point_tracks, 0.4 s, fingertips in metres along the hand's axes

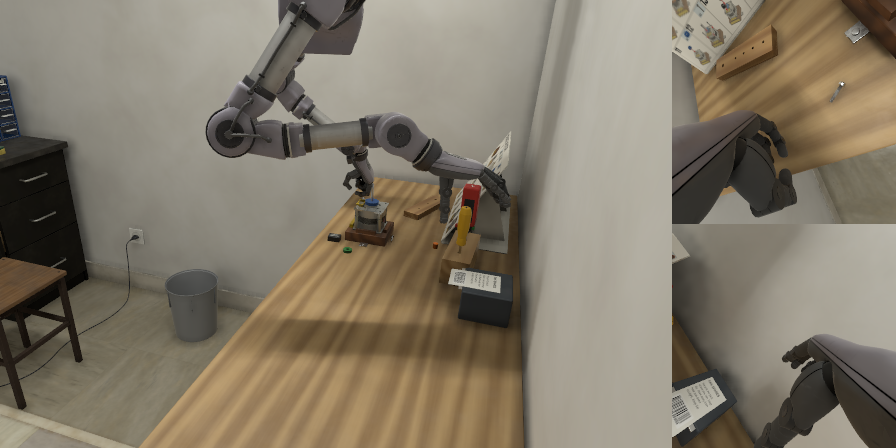R 272 -31 991, 32 90 30, 95 -31 -5, 96, tips 15 -12 123, 26 105 124, 5 106 125, -16 106 122, -40 102 103. L 57 -114 1754, -50 63 60, -86 -45 -26, 6, tips 16 -31 108, 22 -61 109, 5 -44 74, -11 -40 66, -27 -38 60. Base. Camera 658, 3 -91 -41
0: (456.6, 150.9, 0.955)
1: (443.2, 216.6, 0.994)
2: (499.0, 198.3, 0.988)
3 thumb: (0.015, -0.012, 0.123)
4 index: (0.026, 0.105, 0.124)
5 middle: (0.005, 0.106, 0.125)
6 ring: (-0.016, 0.106, 0.122)
7 little: (-0.040, 0.102, 0.103)
10: (369.6, 167.2, 1.682)
11: (348.0, 188.9, 1.750)
12: (354.3, 192.4, 1.757)
13 thumb: (0.016, -0.031, 0.108)
14 index: (0.022, -0.061, 0.109)
15 middle: (0.005, -0.044, 0.074)
16 ring: (-0.011, -0.040, 0.066)
17 little: (-0.027, -0.038, 0.060)
base: (0.000, 0.000, 0.000)

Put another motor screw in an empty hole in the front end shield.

0: (456.6, 150.9, 0.955)
1: (443.2, 216.7, 0.994)
2: (499.1, 198.3, 0.988)
10: (367.2, 161.0, 1.625)
11: (354.2, 186.4, 1.709)
12: (361.3, 186.5, 1.717)
13 thumb: (0.016, -0.031, 0.107)
14 index: (0.022, -0.062, 0.109)
16 ring: (-0.011, -0.040, 0.065)
